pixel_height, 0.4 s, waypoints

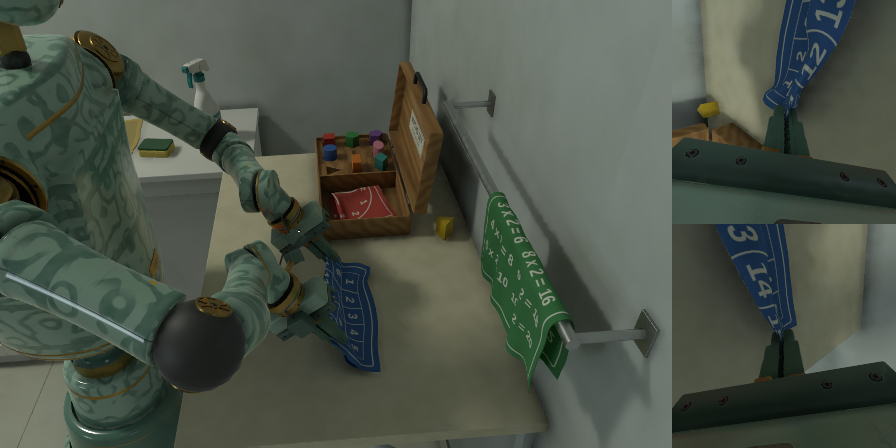R -24 735 651, 59 81 5, 81 -59 6, 3. L -36 736 863, 59 81 3, -81 59 -5, 3. Base. Camera 805, -2 60 80, 100 4 0

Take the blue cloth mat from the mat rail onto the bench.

R323345051500500491497 L319264051501500490503 B500500500
